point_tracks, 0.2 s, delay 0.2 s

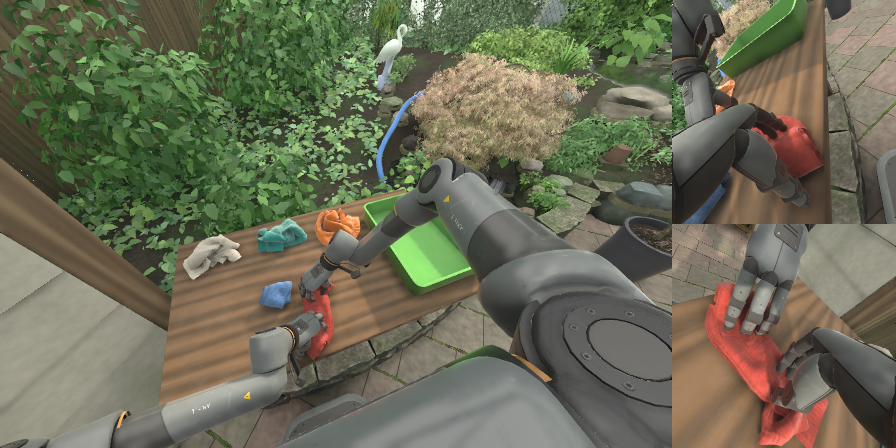R -64 241 767, 0 68 73, -87 36 -33, 22, tips 17 27 124, 25 66 125, 6 66 125, -14 66 121. L -75 345 665, -3 70 71, -58 57 -58, 88, tips 16 5 124, 28 -100 125, 6 -100 125, -17 -97 121. Base. Camera 746, 0 -68 -73
0: (313.8, 275.4, 0.679)
1: (321.9, 290.5, 0.773)
2: (310.7, 296.2, 0.760)
3: (0.017, 0.027, 0.124)
4: (0.025, 0.066, 0.125)
5: (0.006, 0.066, 0.125)
6: (-0.014, 0.066, 0.121)
10: (307.5, 323.9, 0.580)
11: (297.5, 355.8, 0.634)
12: (321.1, 324.1, 0.697)
13: (0.016, 0.005, 0.124)
14: (0.028, -0.100, 0.125)
15: (0.006, -0.100, 0.125)
16: (-0.017, -0.097, 0.121)
base: (0.000, 0.000, 0.000)

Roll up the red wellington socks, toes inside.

0: (313.9, 275.7, 0.680)
1: (321.9, 290.7, 0.775)
2: (310.8, 296.4, 0.761)
3: (0.017, 0.028, 0.123)
10: (304.2, 327.8, 0.575)
11: (295.5, 358.6, 0.632)
12: (318.2, 328.0, 0.691)
13: (0.017, 0.001, 0.124)
14: (0.028, -0.096, 0.125)
15: (0.006, -0.095, 0.125)
16: (-0.017, -0.095, 0.121)
